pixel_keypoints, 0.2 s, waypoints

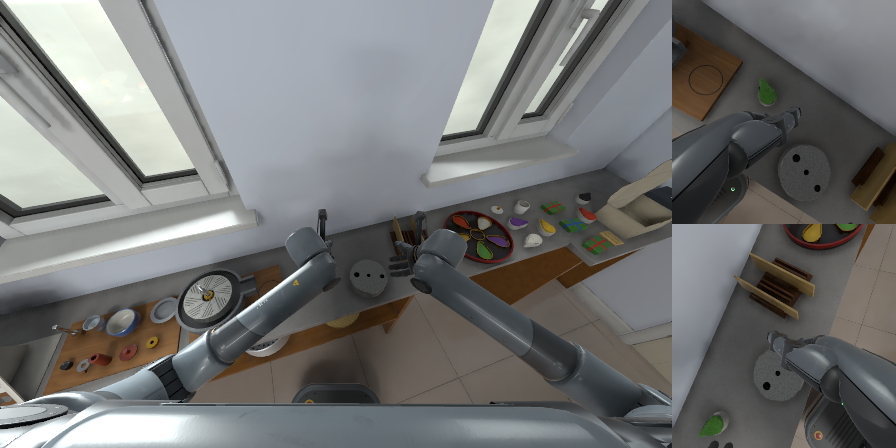R 139 107 662, -78 21 60, 63 27 73, 8, tips 71 87 86, 29 108 119, 6 115 127, -18 108 121. L 26 104 668, 79 22 57, 62 -26 -74, 12, tips 71 -87 86, 30 -112 118, 6 -119 125, -19 -116 118. Base. Head 0 50. Camera 782, 0 -64 -77

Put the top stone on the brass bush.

R590550540548555532554558541t500500500i500500500m500500500r500500500 L488547540522554542516556531t500500500i500501500m500501500r500502501 B500500500 E501500
